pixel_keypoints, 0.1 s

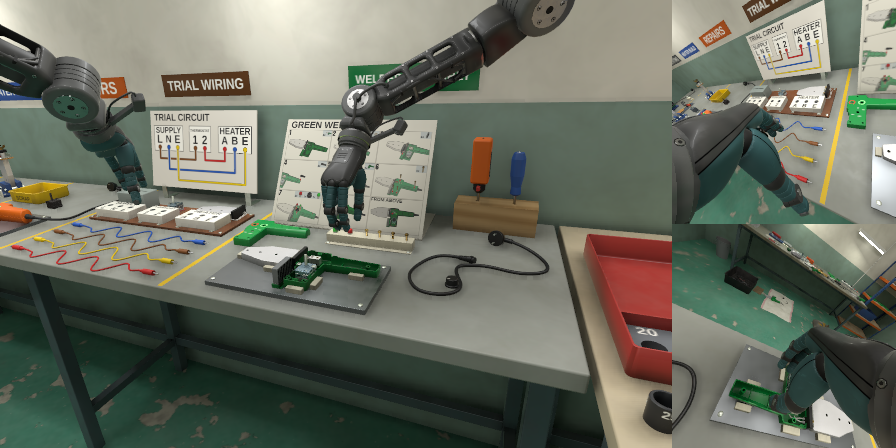R 27 -10 779, 9 94 33, -54 32 -78, 42, tips 15 19 125, 24 75 126, 6 77 125, -10 40 66. L -382 -65 779, 18 89 42, 37 33 -87, 96, tips 15 12 123, 21 -106 124, 4 -106 125, -13 -107 122. Base. Camera 399, -4 -93 -36

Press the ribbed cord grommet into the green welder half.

R536400516546486504534496524t500509500i500492500m500488500r500500500 L277357500301460500304437500 B500500500
